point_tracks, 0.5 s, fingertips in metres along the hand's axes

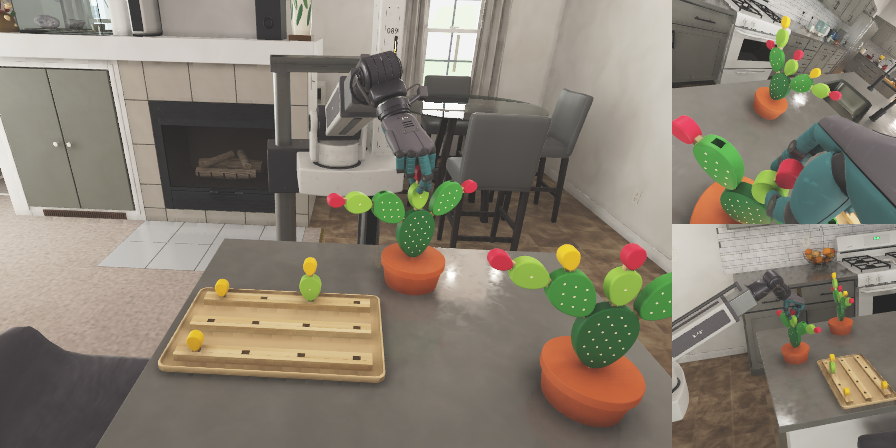R 161 -78 828, 11 88 46, 37 40 -84, 18, tips 15 30 121, 25 63 123, 8 63 122, -8 29 65, -17 30 57. Base. Camera 507, 2 -90 -43
0: (416.5, 122.0, 0.772)
1: (412.5, 179.9, 0.844)
2: (422.9, 186.2, 0.812)
3 thumb: (0.015, 0.030, 0.121)
4 index: (0.025, 0.063, 0.123)
5 middle: (0.008, 0.063, 0.122)
6 ring: (-0.008, 0.029, 0.065)
7 little: (-0.017, 0.030, 0.057)
base: (0.000, 0.000, 0.000)

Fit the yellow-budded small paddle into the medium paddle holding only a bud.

0: (392.5, 89.0, 0.730)
1: (391.8, 151.7, 0.808)
2: (404.2, 159.3, 0.762)
3 thumb: (0.015, 0.022, 0.122)
4 index: (0.024, 0.072, 0.123)
5 middle: (0.007, 0.071, 0.123)
6 ring: (-0.009, 0.031, 0.075)
7 little: (-0.018, 0.032, 0.069)
